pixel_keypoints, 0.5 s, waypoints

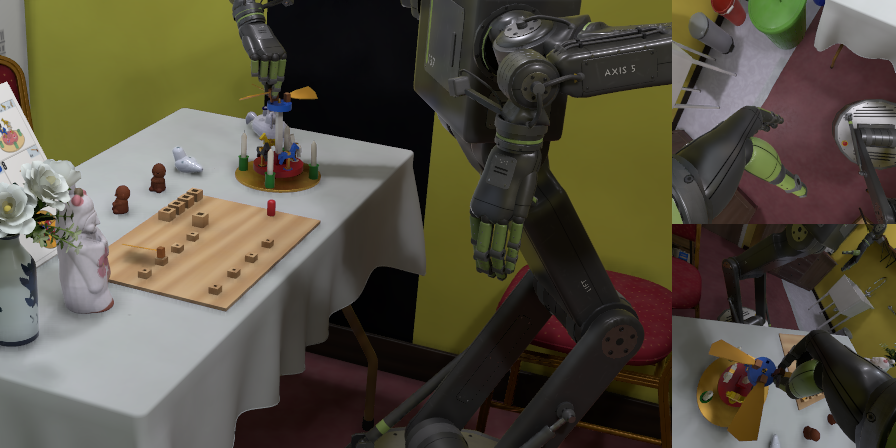R -134 -277 2323, -2 93 38, 53 33 -78, 0, tips 15 36 124, 16 57 125, 7 45 62, -11 43 55, -22 42 51. L 229 12 1493, 33 60 73, 58 -74 35, 96, tips 15 12 123, 21 -106 124, 4 -106 125, -13 -107 122, -28 -104 102. Base. Camera 1635, 6 -91 -41

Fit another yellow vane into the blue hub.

R435220501434304500437306502t501511496i502489496m500500500r500500500l500500500 L649427500 B500500500
